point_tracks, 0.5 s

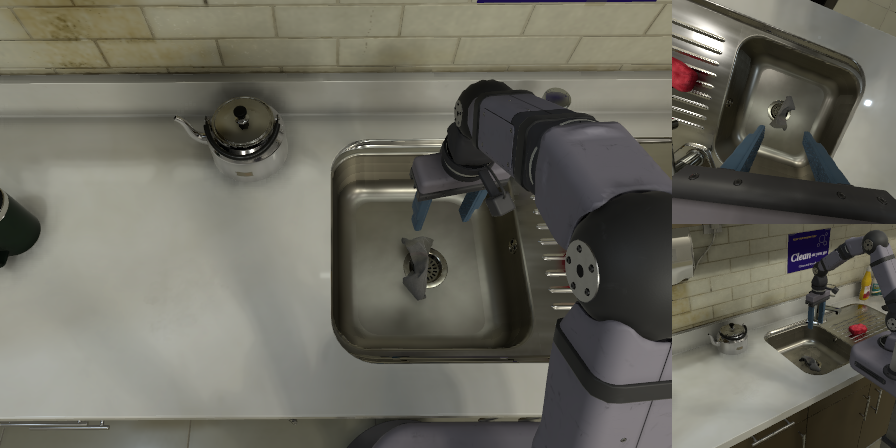R 172 -12 827, 0 43 90, -98 18 -9, 70. Camera 1768, 0 -43 -90
0: (456.3, 178.5, 0.718)
1: (466.6, 211.0, 0.831)
2: (413.7, 220.9, 0.823)

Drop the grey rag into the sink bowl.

done
